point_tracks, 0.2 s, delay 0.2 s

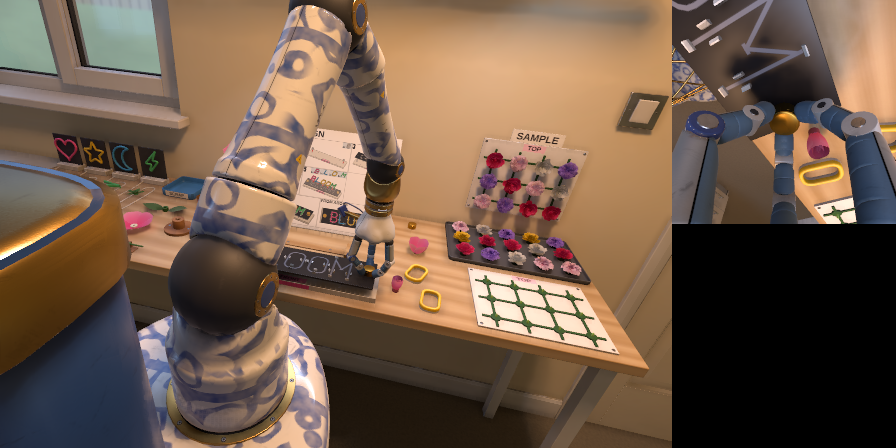R 77 102 849, -8 87 48, 92 -11 36, 20, tips 0 -17 146, 16 10 146, -15 9 146. Base. Camera 550, 8 -87 -48
0: (375.2, 221.9, 0.791)
1: (360.5, 268.6, 0.842)
2: (375.7, 266.0, 0.856)
3: (0.000, -0.017, 0.146)
4: (0.016, 0.010, 0.146)
5: (-0.015, 0.009, 0.146)
base: (0.000, 0.000, 0.000)

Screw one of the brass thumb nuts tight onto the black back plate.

0: (374.3, 221.5, 0.793)
1: (362.7, 264.9, 0.856)
2: (372.2, 268.7, 0.846)
3: (0.000, -0.004, 0.140)
4: (-0.005, -0.001, 0.134)
5: (0.006, -0.002, 0.134)
